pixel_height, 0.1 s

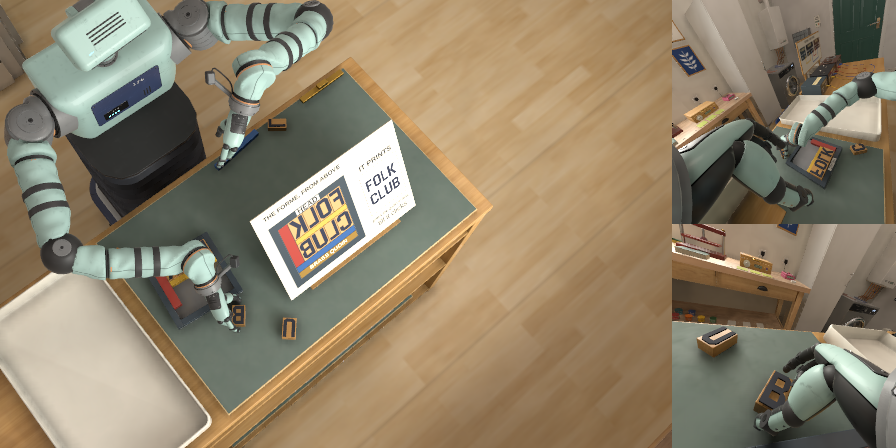R -144 1776 391, 45 89 1, 2 1 -100, 42, tips 13 2 105, 12 77 105, 6 36 63. L -174 1452 687, -42 90 -3, -8 0 100, 42, tips 13 -2 104, 13 -76 106, 5 -37 62. Base. Camera 1814, 5 94 34, 100 -6 0

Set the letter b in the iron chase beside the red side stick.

R237314032500500500494t500504500i500495500m500500500 L218148362500500500500t500500500i500500500m500500500 B500500500
